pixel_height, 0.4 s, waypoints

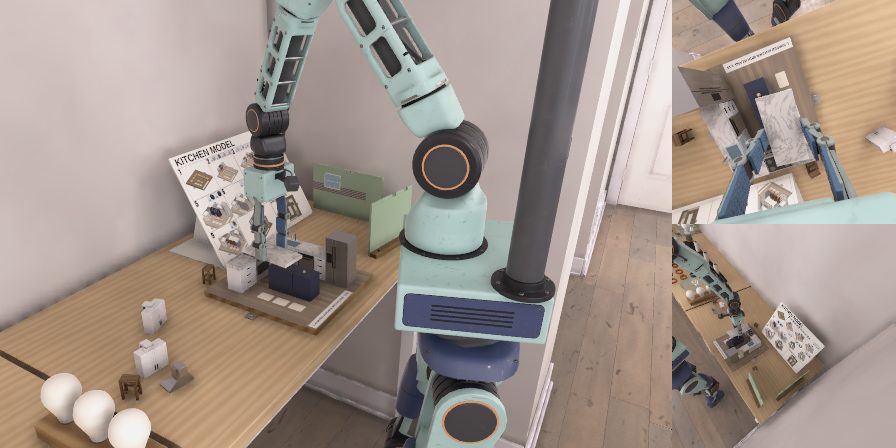R -135 528 1050, -1 100 -1, -56 -1 -83, 57. Base. Camera 662, 1 41 91, 100 -1 0

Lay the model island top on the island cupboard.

R292251114500491499490
